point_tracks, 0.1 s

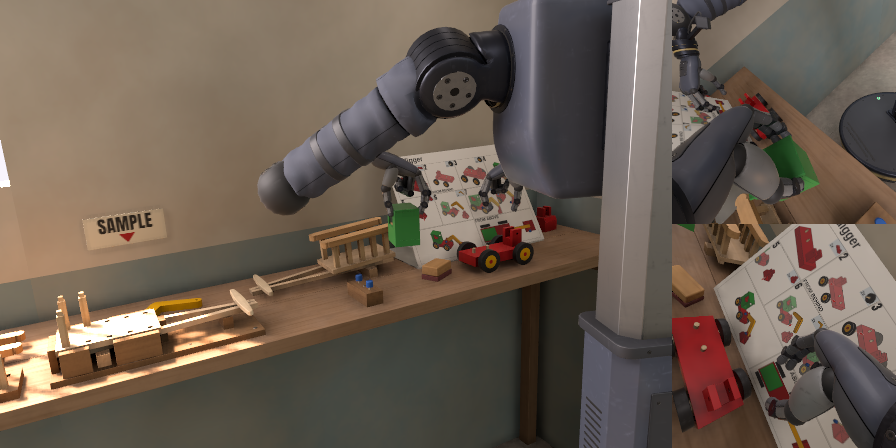R 431 -47 1390, 7 97 24, -89 -5 45, 45, tips 15 17 124, 23 77 125, 6 77 126, -10 40 66, -22 39 59. L 156 -32 1182, 9 99 7, -99 9 -11, 49, tips 15 -12 124, 24 -76 126, 6 -76 125, -10 -43 56, -22 -42 51. Base. Camera 443, -7 -97 -24
0: (501.0, 159.0, 1.361)
1: (513.8, 205.4, 1.376)
2: (487.9, 204.6, 1.405)
3: (0.015, 0.017, 0.124)
4: (0.023, 0.077, 0.125)
5: (0.006, 0.077, 0.126)
6: (-0.010, 0.040, 0.066)
7: (-0.022, 0.039, 0.059)
10: (401.4, 154.0, 1.174)
11: (390.4, 209.8, 1.178)
12: (420.9, 206.9, 1.186)
13: (0.015, -0.012, 0.124)
14: (0.024, -0.076, 0.126)
15: (0.006, -0.076, 0.125)
16: (-0.010, -0.043, 0.056)
17: (-0.022, -0.042, 0.051)
base: (0.000, 0.000, 0.000)

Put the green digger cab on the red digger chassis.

0: (501.1, 159.0, 1.361)
1: (513.8, 205.4, 1.376)
2: (488.0, 204.6, 1.405)
3: (0.014, 0.016, 0.125)
5: (0.007, 0.077, 0.126)
7: (-0.021, 0.039, 0.059)
10: (411.4, 152.3, 1.185)
11: (402.0, 207.0, 1.194)
12: (426.5, 205.5, 1.192)
13: (0.018, -0.046, 0.116)
14: (0.022, -0.060, 0.122)
15: (0.006, -0.059, 0.120)
16: (-0.011, -0.044, 0.056)
17: (-0.021, -0.041, 0.052)
